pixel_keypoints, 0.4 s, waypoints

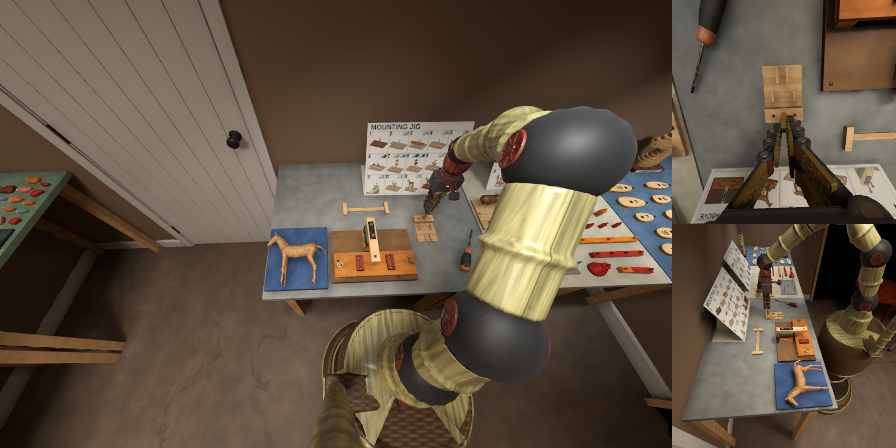R 366 -67 876, 0 52 85, -100 3 -2, 7. Base. Head 0 58. Camera 806, 0 -52 -85

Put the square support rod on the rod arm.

R604436435593469443590469443
